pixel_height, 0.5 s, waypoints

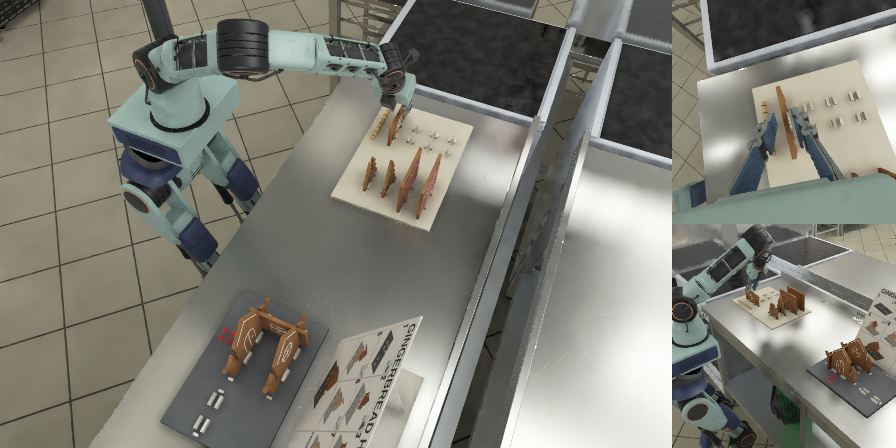R 169 986 1077, 21 86 46, 91 0 -41, 28. Base. Camera 1092, 0 82 57, 100 0 0

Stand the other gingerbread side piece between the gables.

R399109078 B500500500
